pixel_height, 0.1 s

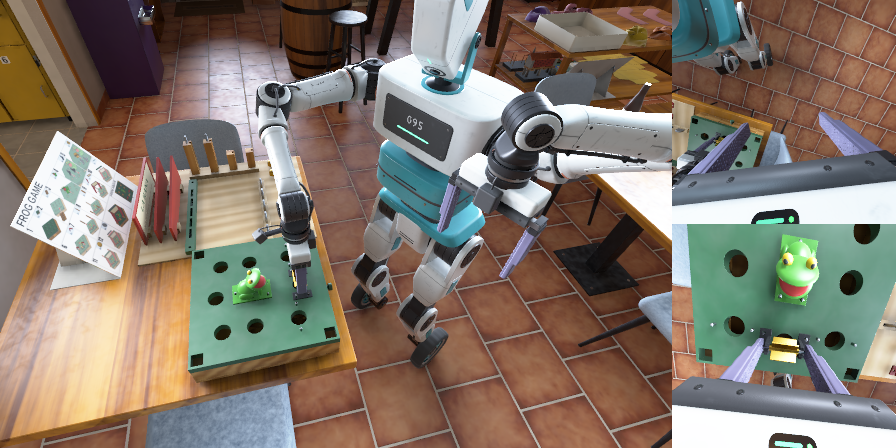R -79 823 583, 0 100 0, -23 0 97, 75. L 266 521 440, 0 100 0, 65 0 -76, 128. Base. Camera 939, 2 73 69, 100 -2 0

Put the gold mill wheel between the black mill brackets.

R298275113500500500490 L473245418 B500500500
